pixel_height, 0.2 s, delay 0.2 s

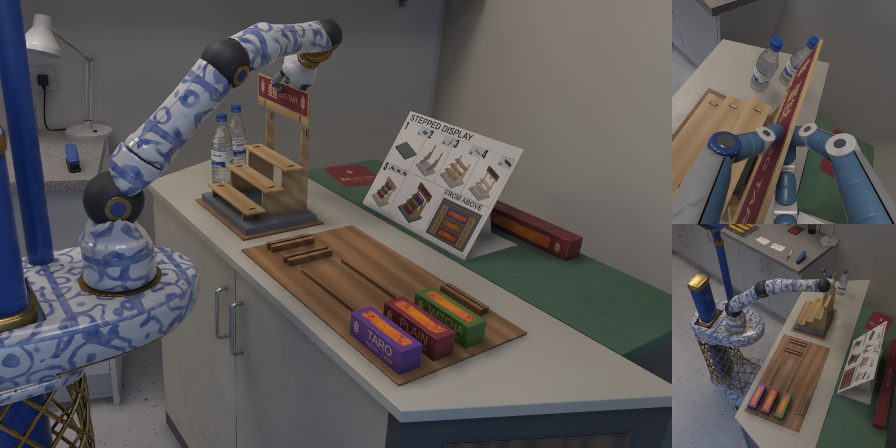R -121 337 1675, -43 64 63, 83 1 56, 0, tips 0 -8 146, 5 5 144, -5 5 144. Base. Camera 675, 2 39 92, 100 -6 0

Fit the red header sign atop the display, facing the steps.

R287091328500500500534t500528480i471481471m529481471 B500500500
